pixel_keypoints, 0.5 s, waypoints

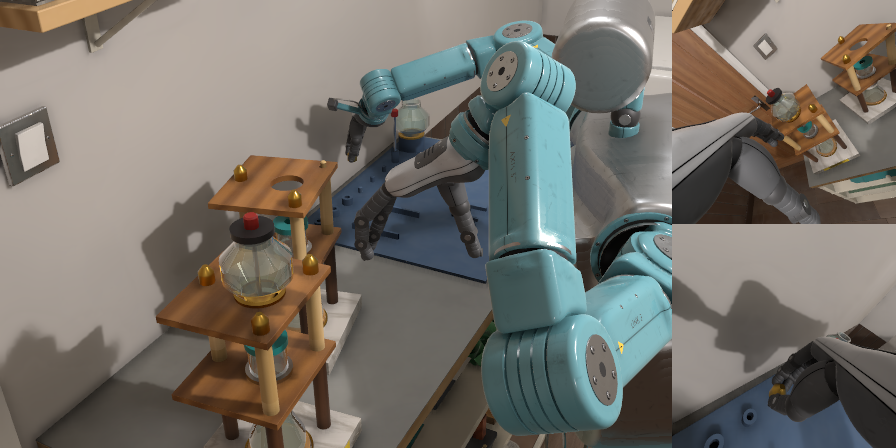R 36 -155 1779, -23 83 51, 8 -51 86, 12, tips 15 32 124, 23 58 125, 7 60 125. L 95 25 908, 6 87 50, 98 3 -17, 96, tips 15 12 123, 21 -106 124, 4 -106 125. Base. Camera 878, -6 -87 -50

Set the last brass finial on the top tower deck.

R523304427509389429508384424t504524491i498486495m499488494 L583385500 B500500500
